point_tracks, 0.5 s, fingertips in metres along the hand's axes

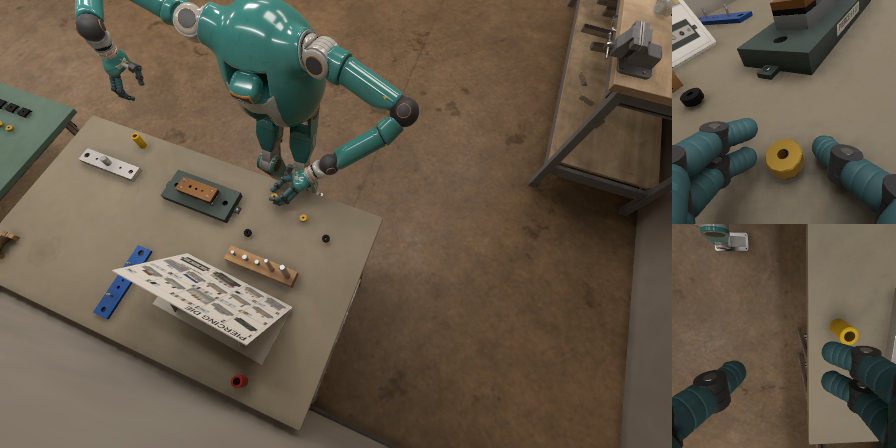R -715 -479 1228, 2 41 91, -38 85 -37, 53, tips 0 -36 145, 12 34 146, -12 34 146. L -224 -108 1265, -86 42 29, -15 -75 64, 38, tips 0 29 146, 12 -26 146, -12 -27 146. Base. Camera 1983, -2 -40 -92
0: (113.2, 59.6, 1.118)
1: (139.7, 80.8, 1.241)
2: (127.4, 95.3, 1.214)
3 thumb: (0.000, -0.036, 0.145)
4 index: (0.012, 0.034, 0.146)
5 middle: (-0.012, 0.034, 0.146)
10: (301.0, 178.6, 1.230)
11: (273.3, 187.9, 1.284)
12: (273.9, 199.1, 1.246)
13 thumb: (0.000, 0.029, 0.146)
14 index: (0.012, -0.026, 0.146)
15 middle: (-0.012, -0.027, 0.146)
base: (0.000, 0.000, 0.000)

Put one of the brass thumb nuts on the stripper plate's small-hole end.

0: (113.2, 59.6, 1.118)
1: (139.6, 80.8, 1.241)
2: (127.4, 95.3, 1.214)
4 index: (0.012, 0.035, 0.146)
5 middle: (-0.012, 0.035, 0.146)
10: (288.9, 172.5, 1.177)
11: (272.6, 186.2, 1.270)
12: (272.7, 198.6, 1.238)
13 thumb: (0.000, 0.028, 0.146)
14 index: (0.012, -0.027, 0.146)
